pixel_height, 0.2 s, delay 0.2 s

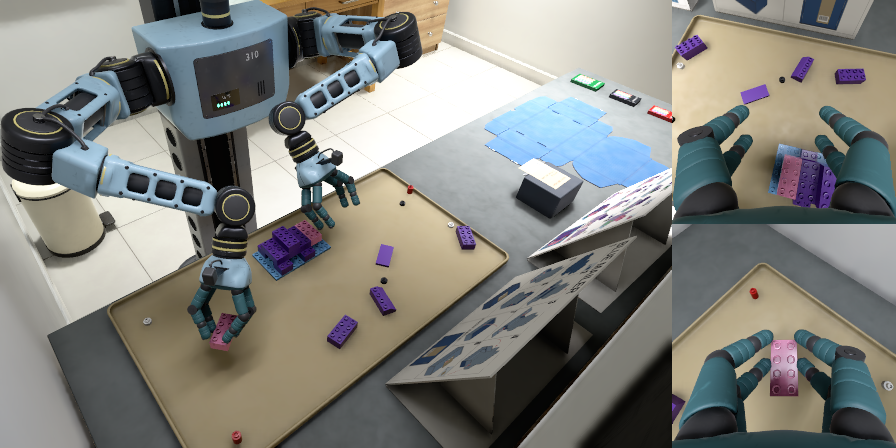R -172 696 440, -9 78 -62, -99 1 16, 21, tips 19 -19 131, 19 18 131, -19 22 132, -19 -22 132. L 32 661 719, 50 78 -38, -60 0 -80, 73, tips 19 45 131, 19 -44 131, -19 -45 131, -19 45 131. Base. Camera 805, 3 70 72, 100 -4 0

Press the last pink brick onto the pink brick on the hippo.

R263259149499457501501t500500500i500501500m500488496r500512496 L401197164501466499501t500500500i500500500m500500500r500500500 B500500500
